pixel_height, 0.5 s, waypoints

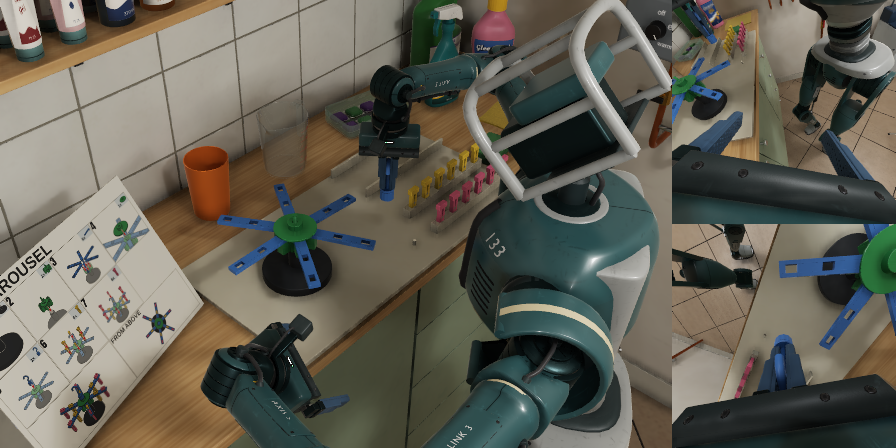R 96 900 1236, 0 100 1, -100 0 9, 7. L -27 906 782, 53 60 61, 48 38 -79, 110. Base. Camera 1091, 0 63 78, 100 0 0

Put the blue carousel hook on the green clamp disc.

R350180209501418501493 L319365185 B500500500
